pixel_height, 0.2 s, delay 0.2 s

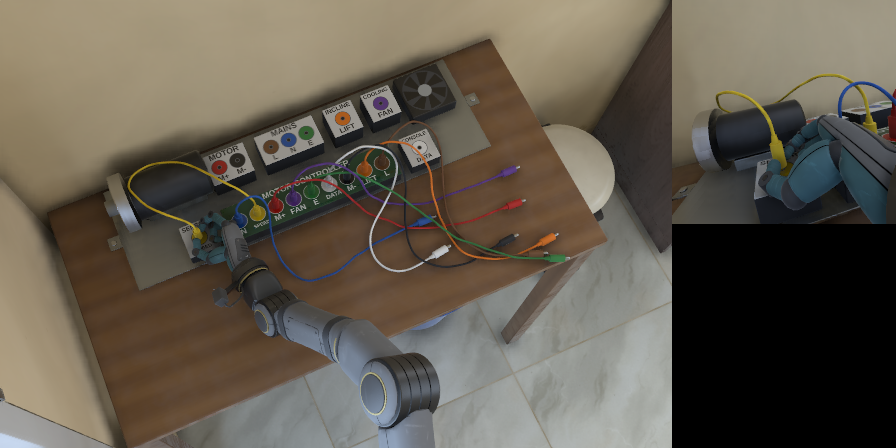R -253 1390 501, -85 44 28, 17 -26 95, 4, tips 22 28 89, 15 51 91, 5 37 53. Base. Camera 1424, -1 94 35, 100 1 0

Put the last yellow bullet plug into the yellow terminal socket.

R196234033500500500511t492491501i499505500m500499507 B500500500
